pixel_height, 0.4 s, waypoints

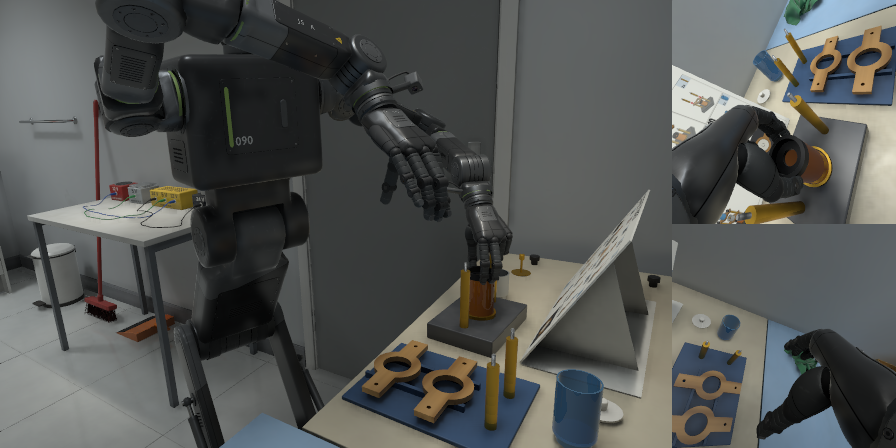R 104 158 669, 0 100 0, 57 0 -82, 96, tips 15 -12 123, 21 106 124, 4 106 125, -13 107 122, -28 104 102. L 284 372 923, -1 100 0, -13 0 99, 52, tips 15 -12 124, 24 -80 125, 6 -80 125, -10 -42 56, -22 -42 52. Base. Camera 503, -1 27 96, 100 5 0

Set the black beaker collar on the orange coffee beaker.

R412202345 L479271131500500500501t500501500i500499500m500499500r500500500l500500500 B500500500
